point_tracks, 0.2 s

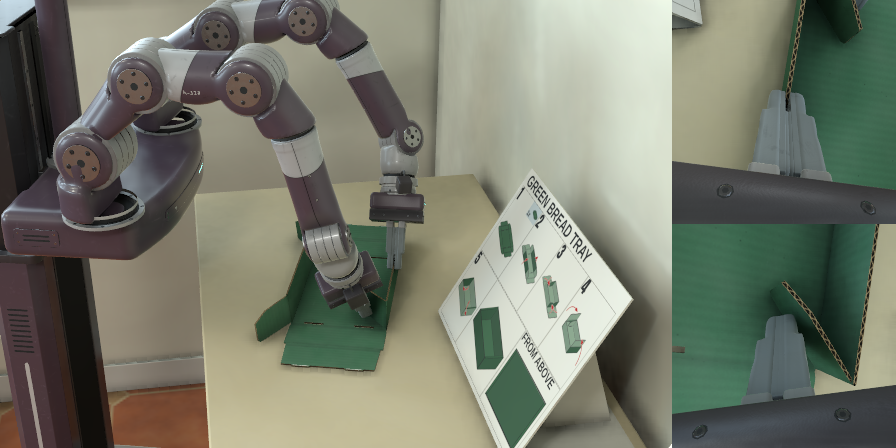R 46 141 1804, 27 52 81, 91 -42 -3, 0. L 104 69 1888, -6 100 -7, -99 -5 13, 2. Base. Camera 980, -1 -89 -46
0: (343.9, 271.7, 1.707)
1: (356.9, 308.2, 1.804)
2: (367.6, 303.4, 1.804)
10: (397.1, 194.7, 1.897)
11: (387.5, 261.3, 1.890)
12: (399.6, 261.9, 1.887)
base: (0.000, 0.000, 0.000)

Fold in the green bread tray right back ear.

0: (324.6, 278.6, 1.674)
1: (337.7, 316.3, 1.771)
2: (348.1, 310.4, 1.772)
10: (395.8, 199.4, 1.899)
11: (386.9, 266.0, 1.893)
12: (398.1, 266.5, 1.890)
